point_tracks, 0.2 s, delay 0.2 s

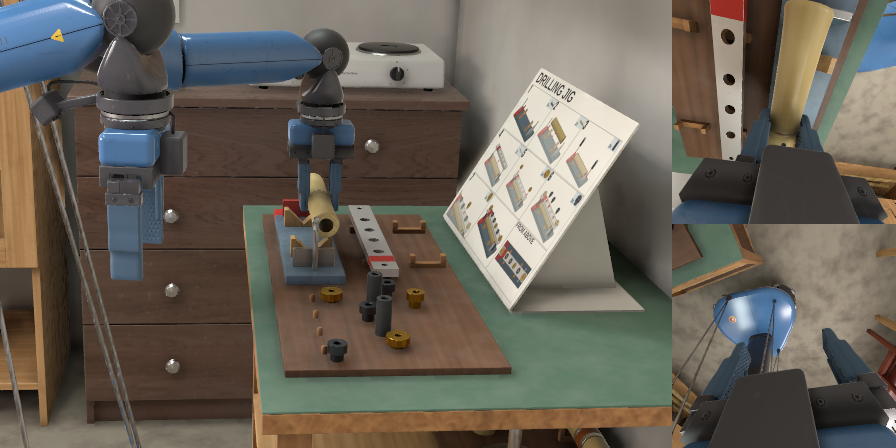R -191 23 1031, -4 95 31, -2 31 -95, 94. L -26 -34 1621, -4 95 31, -99 0 -11, 35. Base. Camera 1295, 4 -95 -31
0: (134.7, 125.1, 0.994)
1: (148.4, 228.4, 1.085)
2: (124.8, 267.4, 0.977)
10: (320.4, 123.0, 1.584)
11: (299.9, 200.5, 1.617)
12: (335.8, 200.6, 1.624)
base: (0.000, 0.000, 0.000)

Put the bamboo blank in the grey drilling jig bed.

0: (134.8, 125.2, 0.994)
1: (148.6, 228.4, 1.085)
2: (125.0, 267.5, 0.977)
10: (309.3, 127.0, 1.584)
11: (300.1, 204.4, 1.619)
12: (313.2, 204.5, 1.621)
